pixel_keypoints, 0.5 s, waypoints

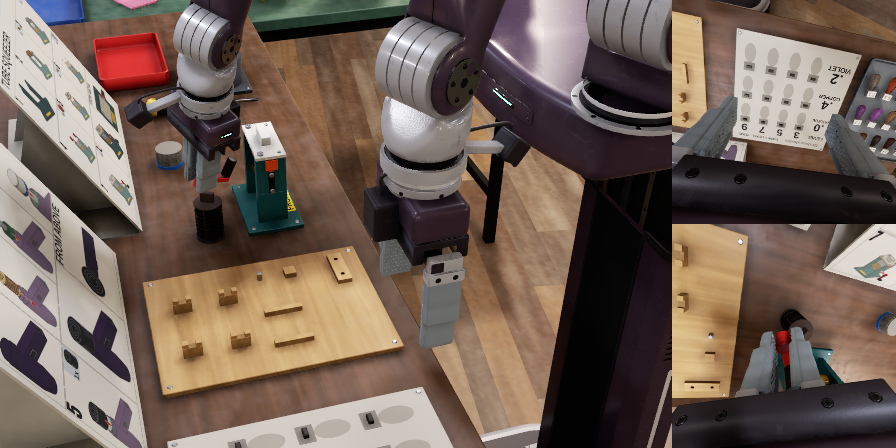R -182 -65 1213, -14 69 71, -64 -61 47, 17. L 71 64 812, 0 82 58, 29 55 -78, 94. Base. Camera 767, 0 -82 -57

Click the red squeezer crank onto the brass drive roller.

R375240617348358571340350566 L583435501600664501555548501 B500500500
